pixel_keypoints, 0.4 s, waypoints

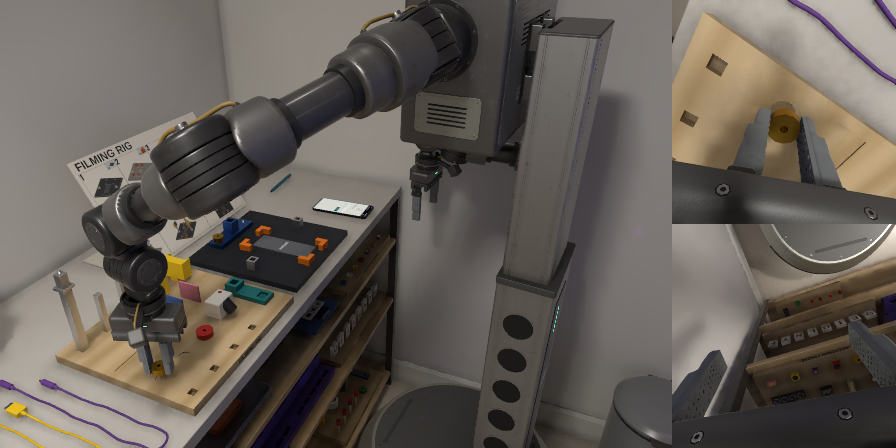R 246 -47 1493, 2 88 48, -51 42 -75, 110. L -307 246 937, 2 88 48, -100 -1 6, 25. Base. Camera 703, -2 -88 -48

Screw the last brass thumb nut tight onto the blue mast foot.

R590413500 L321577538328661533339660537 B500500500
